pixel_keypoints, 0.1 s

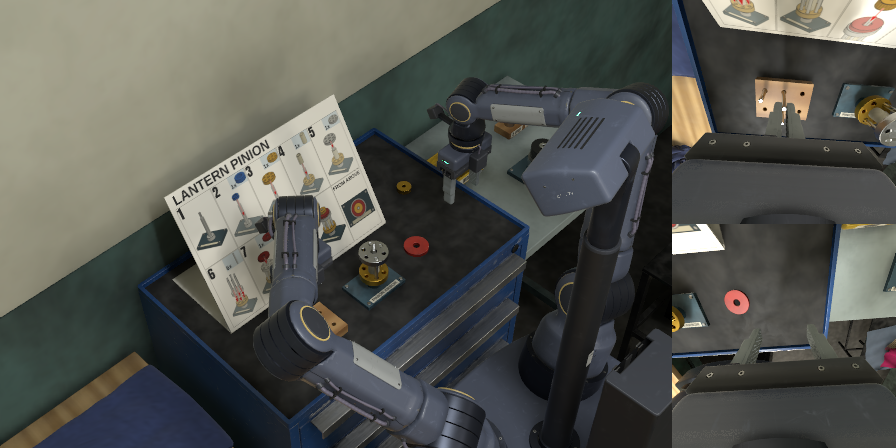R 253 -73 1981, 3 69 72, 72 -52 47, 65. L -59 140 1827, 4 69 72, 72 -52 46, 6. Base. Camera 1504, -3 -69 -72

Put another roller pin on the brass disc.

R627378500 L463525484471586484463596486 B500500500
